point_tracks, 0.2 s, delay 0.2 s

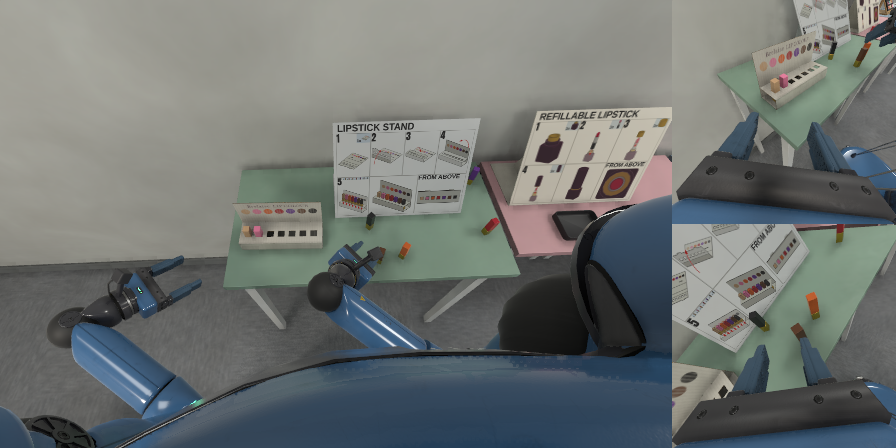R 77 78 738, 43 -23 87, 70 69 -16, 45. L -373 122 707, 59 -34 73, 68 70 -22, 69. Base. Camera 797, 0 -52 -86
0: (346.5, 270.3, 0.633)
1: (355.8, 244.3, 0.743)
2: (373.6, 261.9, 0.732)
10: (132.6, 297.6, 0.620)
11: (196.2, 285.2, 0.698)
12: (176.1, 258.8, 0.717)
base: (0.000, 0.000, 0.000)

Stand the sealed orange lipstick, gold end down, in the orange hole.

0: (346.1, 270.0, 0.634)
1: (355.4, 244.0, 0.744)
2: (373.3, 261.7, 0.733)
10: (132.5, 297.3, 0.621)
11: (196.0, 285.0, 0.699)
12: (176.0, 258.6, 0.718)
base: (-0.013, -0.082, 0.065)
